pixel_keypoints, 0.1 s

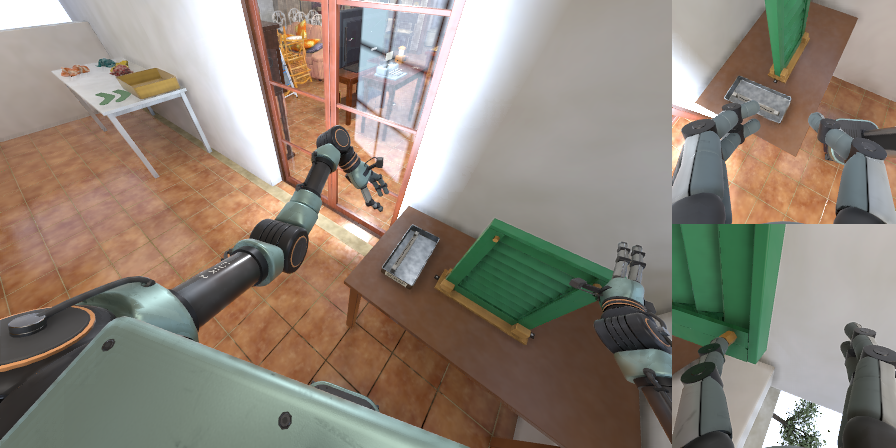R 713 124 577, 66 -37 65, -2 -88 -48, 126, tips 0 -73 146, 12 74 146, -12 74 147. L 143 -79 715, 64 59 49, -25 76 -59, 54, tips 0 36 145, 12 -35 146, -12 -35 146. Base. Head 17 50. Camera 980, 0 -65 -76

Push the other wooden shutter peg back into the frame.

R781605515762590506792530507t500522506i500500500m500501500 L521422503542475499545448507t500500500i500500500m500500500 B500500500
